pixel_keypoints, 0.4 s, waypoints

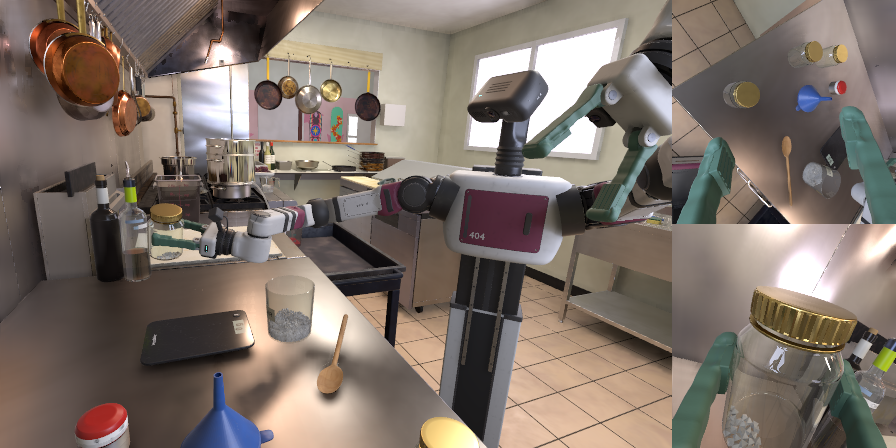R -396 15 848, -97 -20 -11, -1 -45 89, 76. L 245 -46 373, -62 79 1, -77 -60 -20, 90. Camera 456, 4 -97 -24

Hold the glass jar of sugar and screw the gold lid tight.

R391551598338556611348538591 L808294499702382501766477500
